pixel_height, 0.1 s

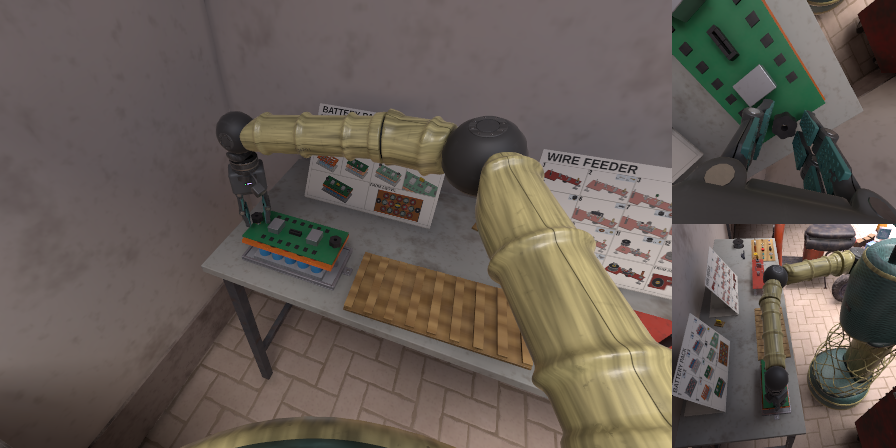R -208 548 621, 0 100 0, -97 0 -26, 37. Base. Camera 667, 0 69 73, 100 0 0

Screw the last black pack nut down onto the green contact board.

R256213118500489499500 B500500500
